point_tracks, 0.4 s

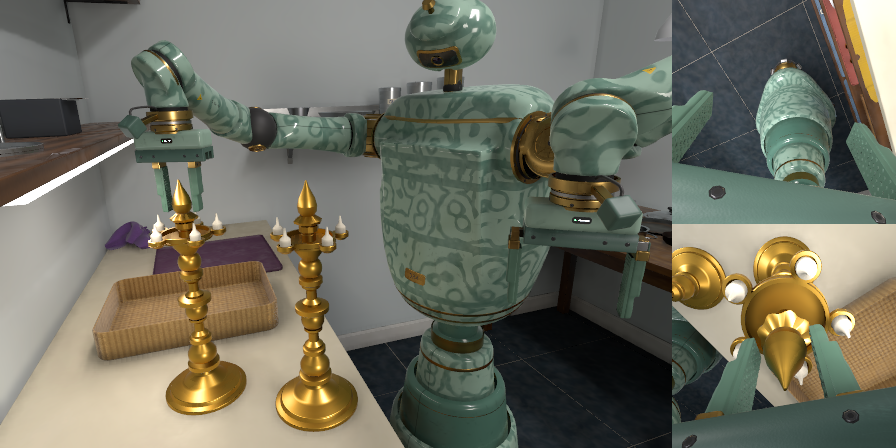R -259 -34 697, 3 96 28, -100 1 8, 41. L 281 91 506, 3 96 29, -93 -7 35, 110. Base. Camera 523, -3 -96 -28
0: (171.3, 130.0, 0.663)
1: (199.1, 202.6, 0.695)
2: (163.9, 203.0, 0.700)
10: (578.9, 202.2, 0.470)
11: (507.8, 290.4, 0.528)
12: (628.2, 305.1, 0.483)
base: (0.000, 0.000, 0.000)

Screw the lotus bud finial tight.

0: (170.9, 130.0, 0.663)
1: (187.3, 202.6, 0.697)
2: (175.0, 202.8, 0.698)
10: (578.6, 201.9, 0.471)
11: (507.7, 290.1, 0.529)
12: (627.9, 304.8, 0.483)
